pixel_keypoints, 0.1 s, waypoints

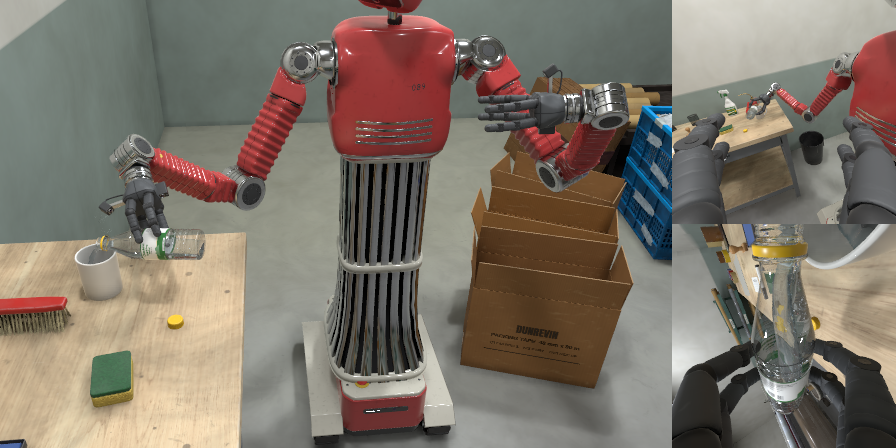R -365 37 1183, 35 79 -50, 8 51 86, 50, tips 18 -33 146, 18 33 146, -18 33 146, -18 -34 146. L 314 -229 1226, -99 3 15, 14 -32 94, 126, tips 18 74 147, 18 -74 147, -18 -74 147, -18 74 147. Camera 790, 1 -85 -53

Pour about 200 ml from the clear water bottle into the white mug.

R307457499313515505323535494t500512498i500480496m500478495r500518496 L709329500
